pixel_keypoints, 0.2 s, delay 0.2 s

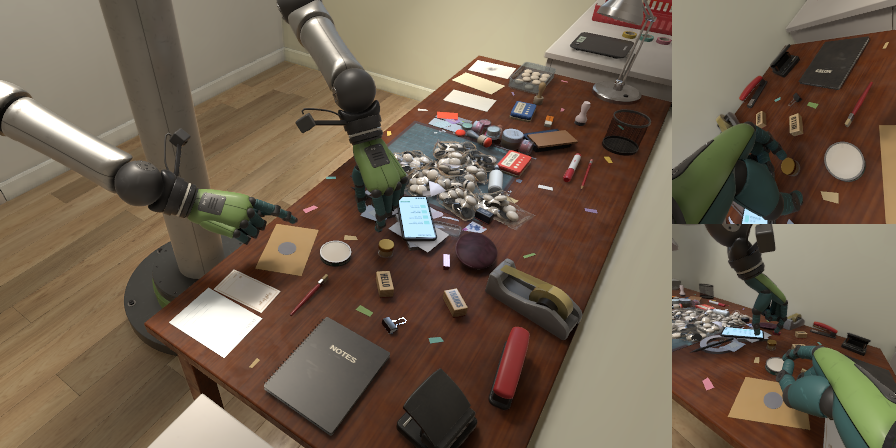R -134 3 899, 45 40 80, 86 3 -51, 0, tips 33 78 94, 29 110 121, 6 40 64, -10 38 59, -22 38 55. L 62 -15 895, -1 74 67, -46 -60 65, 28, tips 15 -17 125, 15 -77 125, 6 -44 74, -10 -40 66, -21 -39 60. Camera 648, 0 -76 -65

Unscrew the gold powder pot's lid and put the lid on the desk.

R381468486427485490435488489t500500501i500500500m500500500r500500500l501499500 L556432501542500500559525497t500499500i500499500m500500500r500500500l499500500
